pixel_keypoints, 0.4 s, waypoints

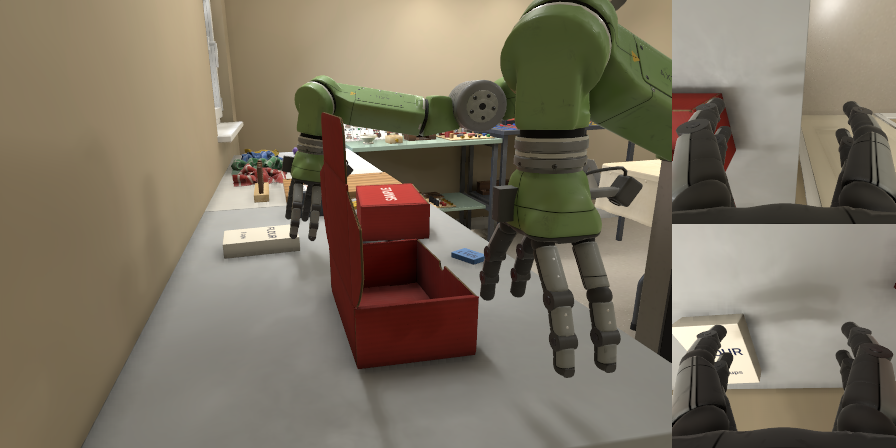R -75 -1 959, -17 96 24, 16 26 -95, 126, tips 18 -73 147, 18 73 147, -18 73 147, -18 -73 147. L 199 93 456, 5 96 27, 12 26 -96, 126, tips 18 74 146, 18 -74 146, -18 -73 146, -18 74 146. Base. Camera 346, -4 -96 -28

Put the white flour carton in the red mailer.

R455420511443490509447517510t500500500i500500500m500500500r500500500 L707462501745698501665595501t500500499i500500500m500499500r500499500 B500500500
